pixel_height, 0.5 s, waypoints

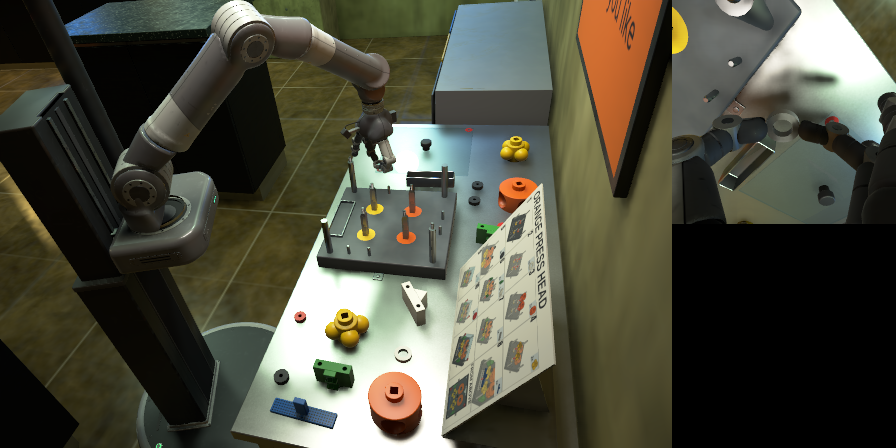R 20 779 1204, 1 100 0, -40 0 92, 30, tips 0 -29 158, 30 105 171, 0 24 160, -30 105 171. Base. Camera 863, -9 63 77, 99 14 0

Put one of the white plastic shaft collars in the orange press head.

R375163144499548501486t500502499i500500500m500496499r500500500
